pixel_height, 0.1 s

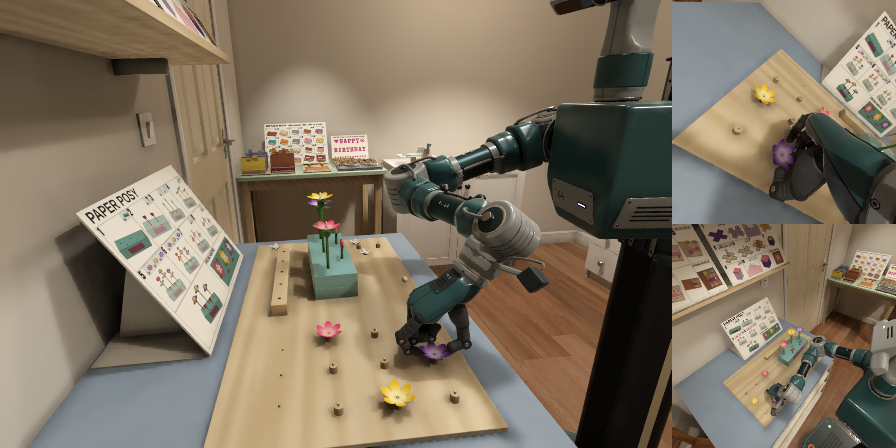R 141 384 475, 1 100 0, -99 1 -10, 25, tips 16 19 107, 16 75 108, 6 43 74, -10 40 66, -21 39 59. Base. Camera 404, -1 32 95, 100 3 0

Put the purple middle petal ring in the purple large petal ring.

R433355020500500500496t501503500i500496500m500500500r500500500l500500500
